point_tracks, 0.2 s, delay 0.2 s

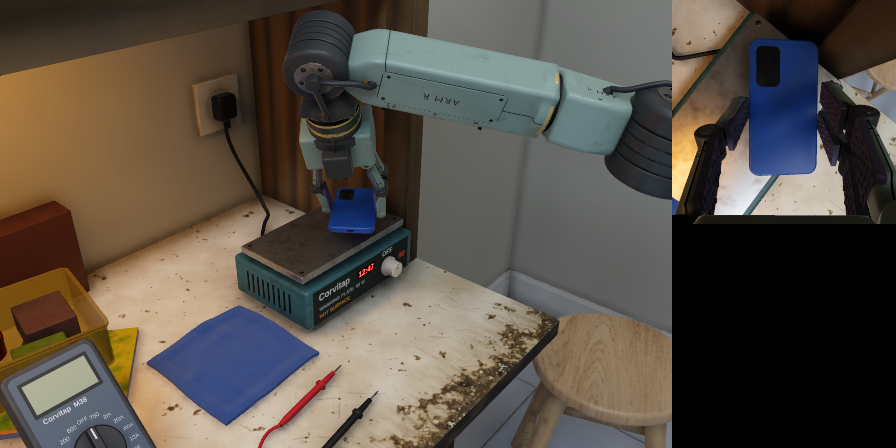R 22 -34 873, 16 57 80, 99 -6 -15, 59. Camera 523, -2 -87 -49
0: (337.7, 137.0, 0.776)
1: (322.6, 199.9, 0.879)
2: (381.2, 195.9, 0.867)

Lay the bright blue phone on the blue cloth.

0: (324.2, 136.5, 0.755)
1: (306.2, 201.8, 0.853)
2: (359.2, 194.1, 0.853)
